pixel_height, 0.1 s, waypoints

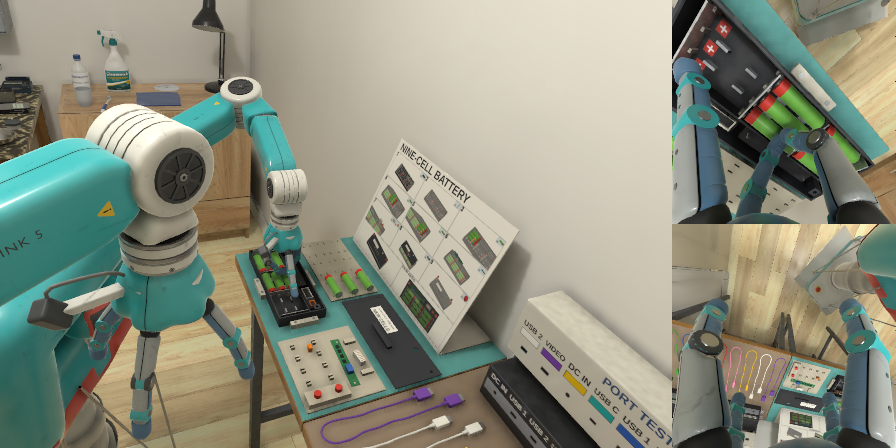R -120 370 314, 0 100 0, 6 0 100, 126, tips 0 -73 123, 72 0 123, 0 72 123, -72 0 123. L -51 656 830, 0 100 0, -92 0 -39, 0, tips 0 4 122, 91 0 113, 0 -5 123, -94 0 111. Base. Camera 699, 6 53 85, 99 -11 0

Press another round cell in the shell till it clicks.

R171358330 L286271034500500500500t500492495i501500499m500513492r502500501 B500500500
